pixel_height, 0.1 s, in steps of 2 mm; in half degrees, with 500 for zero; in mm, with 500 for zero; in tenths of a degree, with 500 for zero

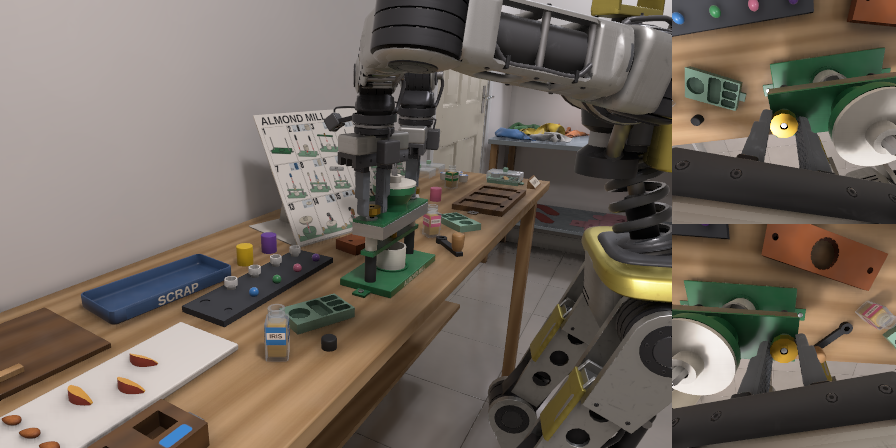R 146 227 928, -1 100 0, 26 0 97, 28. L 61 225 793, 0 100 -1, 80 0 60, 29. Base. Camera 1193, 0 31 95, 100 0 0

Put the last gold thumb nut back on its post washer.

R411187483499558499491 L371206483500558500490 B500500500
